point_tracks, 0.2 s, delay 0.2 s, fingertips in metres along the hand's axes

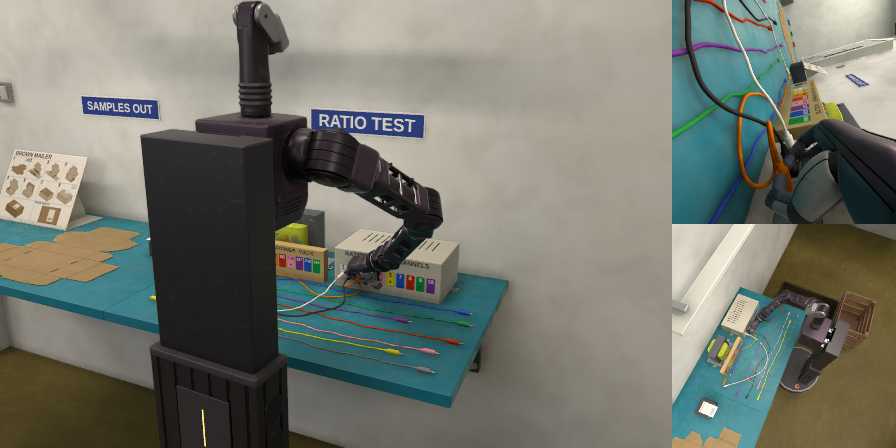R 66 167 1769, 5 61 79, -89 -34 32, 1, tips 17 31 90, 16 50 91, 6 38 53, -9 36 47, -19 35 43. Base. Camera 724, 0 -95 -30
0: (356.5, 256.6, 1.674)
1: (360.6, 281.0, 1.765)
2: (354.3, 278.4, 1.772)
3 thumb: (0.017, 0.031, 0.090)
4 index: (0.016, 0.050, 0.091)
5 middle: (0.006, 0.038, 0.053)
6 ring: (-0.009, 0.036, 0.047)
7 little: (-0.019, 0.035, 0.043)
base: (0.000, 0.000, 0.000)

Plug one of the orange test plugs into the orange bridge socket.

0: (358.6, 255.9, 1.685)
1: (362.8, 280.2, 1.777)
2: (356.7, 277.7, 1.783)
3 thumb: (0.018, 0.055, 0.072)
4 index: (0.020, 0.028, 0.073)
5 middle: (0.006, 0.038, 0.052)
7 little: (-0.018, 0.035, 0.043)
